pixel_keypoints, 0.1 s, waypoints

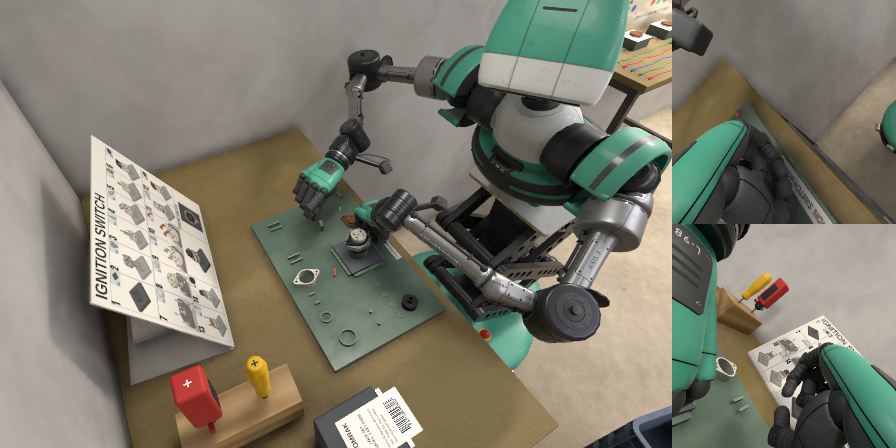R -61 -15 896, -45 84 31, -30 18 -93, 3, tips 18 34 106, 18 60 108, 6 43 74, -10 40 66, -21 39 60. L 100 29 960, 0 68 74, 26 71 -65, 0, tips 17 -38 106, 19 -53 108, 7 -44 71, -10 -40 64, -21 -39 57. Base. Camera 745, 0 -67 -74

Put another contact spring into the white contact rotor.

R496418499473488497471489504i500499500m501500499r500500500l501499500 L545460495t500497499i500502499m500500497r500500497l500499497 B500500500
